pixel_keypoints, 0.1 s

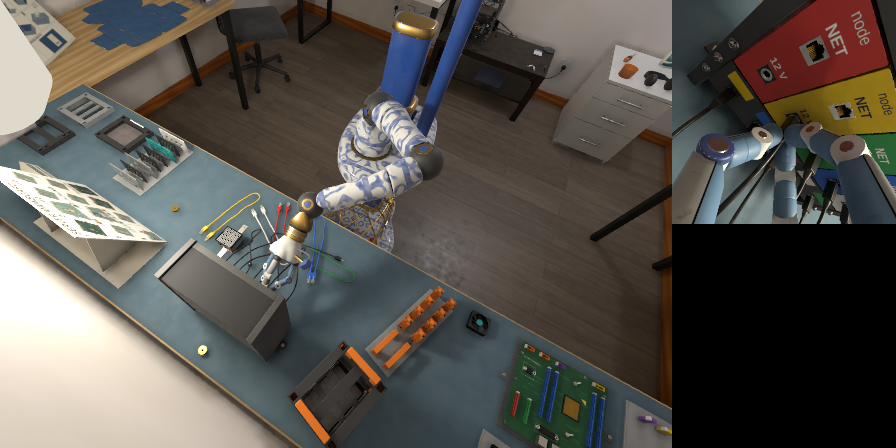R -186 171 852, -47 88 5, -85 -44 -29, 3, tips 0 -10 147, 8 5 146, -8 6 147. Base. Camera 953, 7 -52 -85

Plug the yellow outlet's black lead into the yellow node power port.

R452533501435591500430588503t500506497i494496497m506495496 B500500500
